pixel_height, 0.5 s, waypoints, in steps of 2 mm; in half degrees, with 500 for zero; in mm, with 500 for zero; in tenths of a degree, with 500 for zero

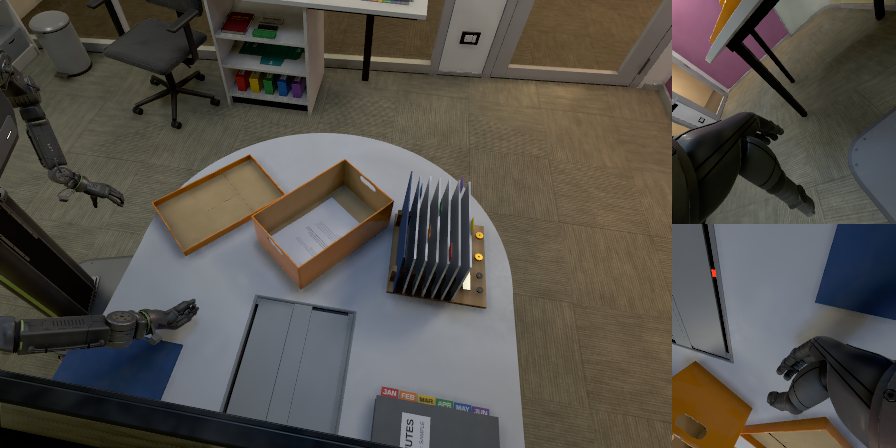R -381 1082 471, 69 10 72, -7 100 -7, 24, tips 13 21 105, 18 57 105, 4 58 105, -10 58 102, -24 60 92. L -881 1321 1000, 0 100 0, -99 0 -10, 81, tips 13 10 103, 18 -89 104, 3 -90 105, -11 -90 102, -24 -88 86. Base. Camera 1914, 1 82 57, 100 -1 0

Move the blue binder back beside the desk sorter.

R192305416500500500501t500499500i500500500m500499501l500500500 L108204297500500500500 B513574332
